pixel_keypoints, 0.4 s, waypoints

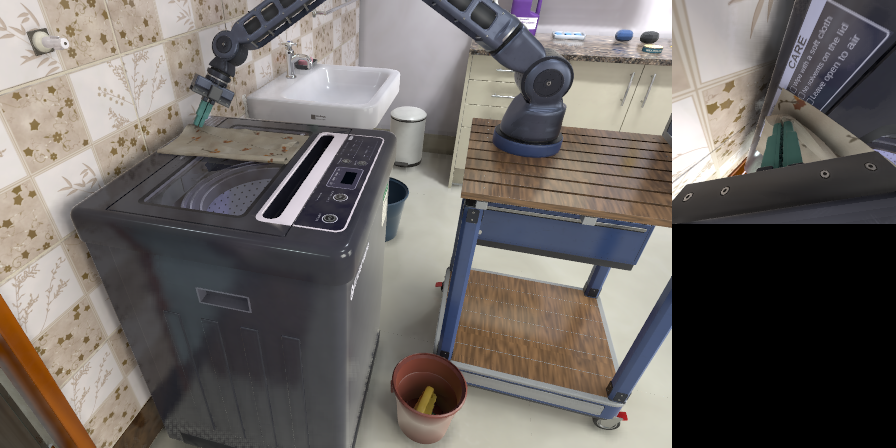R -397 -296 1226, -45 87 18, 76 27 58, 2. Camera 1391, -1 -83 -56

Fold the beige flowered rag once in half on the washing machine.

R380289500357342496370351505
